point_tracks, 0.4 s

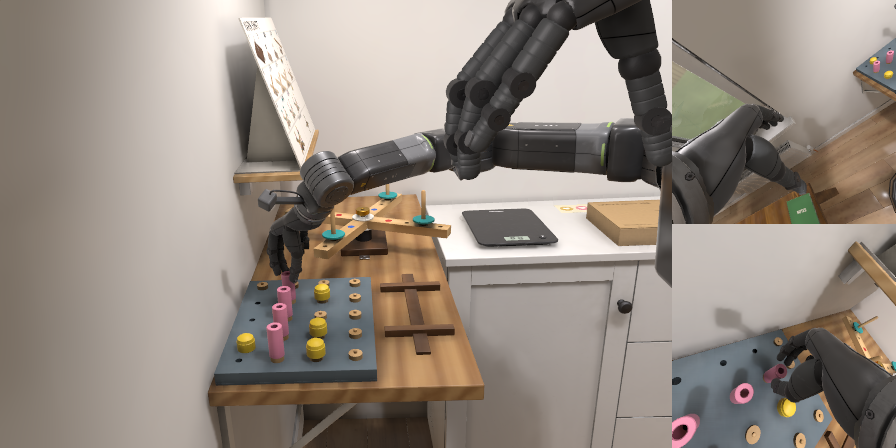R -91 89 1057, -2 96 29, -57 -25 78, 29, tips 15 25 125, 24 69 125, 6 69 125, -10 40 66, -22 39 60. L 140 -46 350, 5 94 34, 100 -2 -10, 96, tips 15 12 123, 21 -106 124, 4 -106 125, -13 -107 122, -28 -104 102. Base. Camera 526, -5 -94 -34
0: (285.9, 208.7, 1.022)
1: (293.1, 274.9, 1.038)
2: (279.9, 266.6, 1.076)
3: (0.015, 0.025, 0.125)
4: (0.024, 0.069, 0.125)
5: (0.006, 0.069, 0.125)
6: (-0.010, 0.040, 0.066)
7: (-0.022, 0.039, 0.060)
10: (578.7, -67.0, 0.309)
11: (658.7, 145.6, 0.345)
12: (465.0, 151.9, 0.356)
13: (0.015, 0.012, 0.123)
14: (0.021, -0.106, 0.124)
15: (0.004, -0.106, 0.125)
16: (-0.013, -0.107, 0.122)
17: (-0.028, -0.104, 0.102)
base: (0.000, 0.000, 0.000)

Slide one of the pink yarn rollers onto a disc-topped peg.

0: (286.8, 215.2, 1.026)
1: (292.0, 279.9, 1.047)
2: (282.3, 273.6, 1.075)
3: (0.015, 0.033, 0.125)
4: (0.024, 0.063, 0.125)
5: (0.006, 0.062, 0.125)
6: (-0.010, 0.041, 0.066)
7: (-0.021, 0.039, 0.060)
10: (578.5, -67.2, 0.309)
11: (658.5, 145.4, 0.345)
12: (464.9, 151.6, 0.356)
